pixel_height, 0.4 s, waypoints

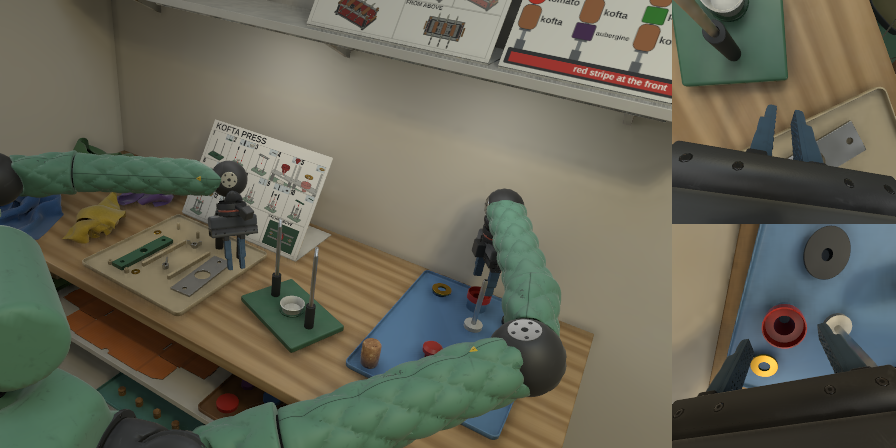R 450 756 1144, 0 100 0, 7 0 -100, 76. L -164 767 1139, 15 92 -35, -93 1 -37, 19. Base. Camera 843, 5 48 87, 99 -11 0

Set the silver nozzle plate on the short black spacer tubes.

R482280087 L215262061534569503500 B500500500
